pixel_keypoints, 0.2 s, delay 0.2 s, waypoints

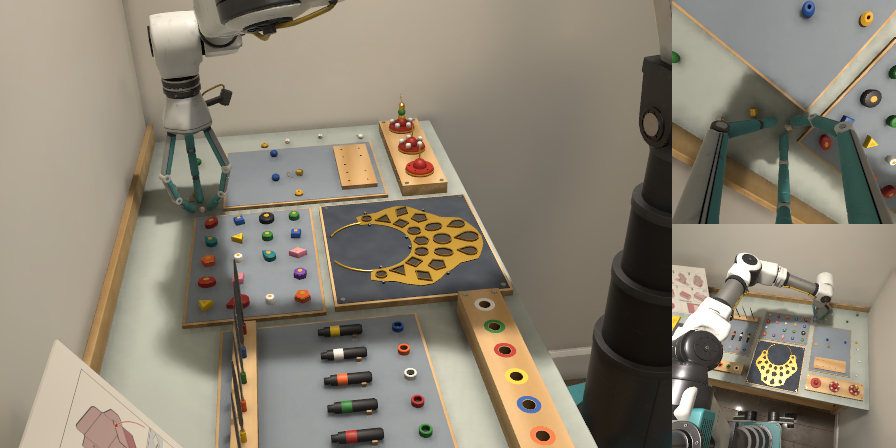R -236 -38 1301, 4 85 52, 26 50 -83, 23, tips 0 -17 199, 16 9 199, -16 9 199. Base. Camera 658, -4 -85 -53

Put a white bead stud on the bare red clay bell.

R355377502363462500366477503t500500500i501500501m500500501 B500500500
